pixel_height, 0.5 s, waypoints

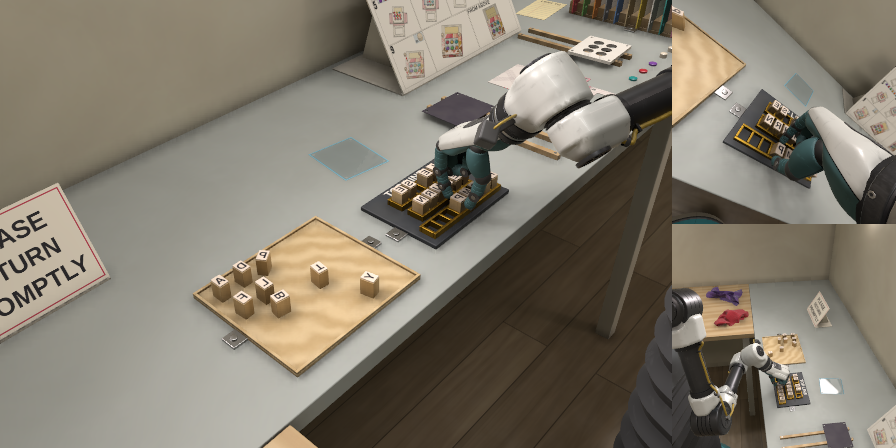R 159 565 806, 0 100 0, -71 0 70, 12, tips 16 28 125, 16 65 126, 7 45 62, -10 43 56, -22 42 51. Base. Camera 604, -2 60 80, 100 3 0

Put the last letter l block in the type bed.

R440187064500480500498t500500500i500500500m500498509r500497506l501498506 B500500500
